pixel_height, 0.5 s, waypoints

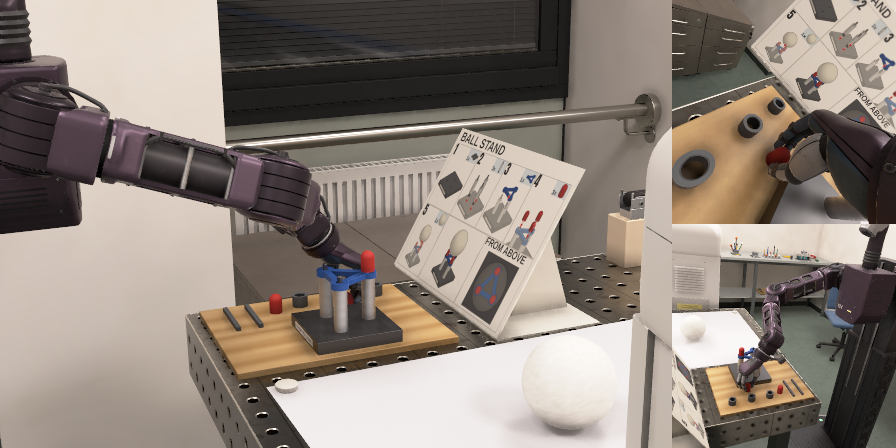R 2 564 1545, 0 100 0, 87 0 49, 18, tips 12 23 105, 20 53 105, 6 54 106, -8 34 56, -18 33 50. Base. Camera 596, -1 27 96, 100 3 0

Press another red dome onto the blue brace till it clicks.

R346292044500500500483t501513497i499497499m499494498r500500497l501500497 B500501500
